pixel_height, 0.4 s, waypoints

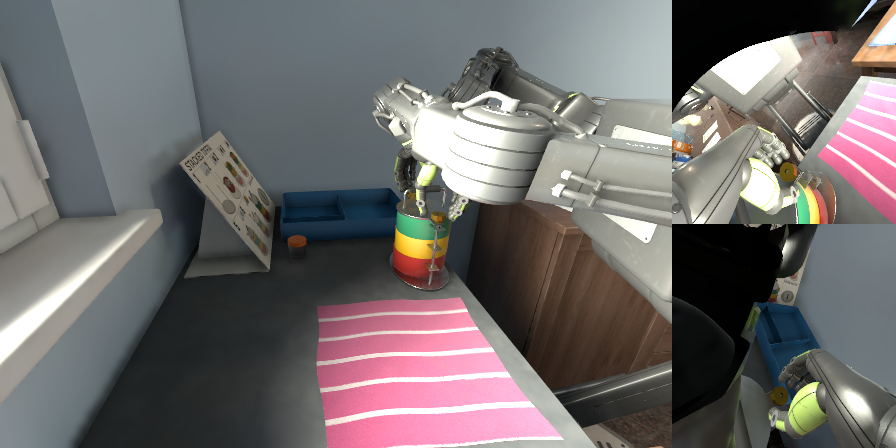R 180 244 745, 4 100 -4, -72 5 69, 37, tips 15 21 124, 21 73 125, 4 73 125, -13 73 121, -28 75 109. L 197 243 596, -4 100 2, -97 -4 26, 37, tips 15 -21 124, 21 -73 125, 4 -73 125, -13 -74 122, -27 -76 109. Base. Camera 420, 0 41 91, 100 1 0

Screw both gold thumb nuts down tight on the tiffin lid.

R414184183499415499501t500500500i500500500m500500500r500500500l500500500 L439205186498415502501t500500500i501500500m500501500r500500500l500500500 B500500500
